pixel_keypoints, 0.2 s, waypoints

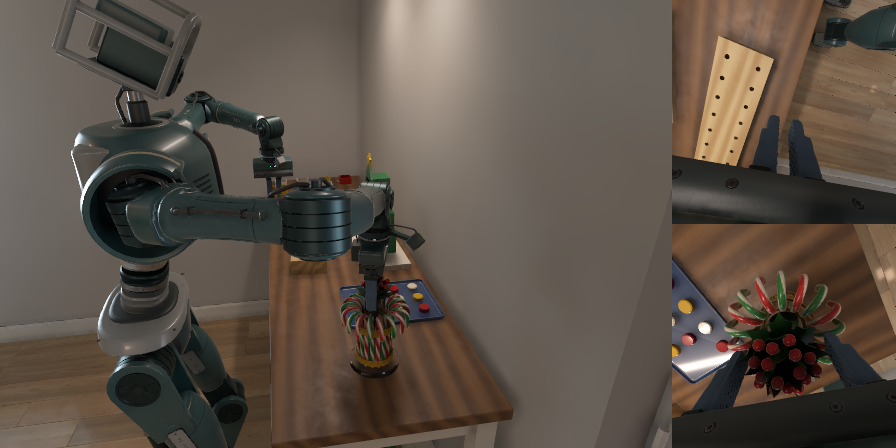R 80 142 907, 4 91 41, -20 40 -89, 83. L -180 -74 1286, 1 92 40, -98 8 -17, 12. Base. Camera 679, -3 -92 -40

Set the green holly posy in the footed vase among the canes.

R537524501540579509533625492 L436402500 B500500500
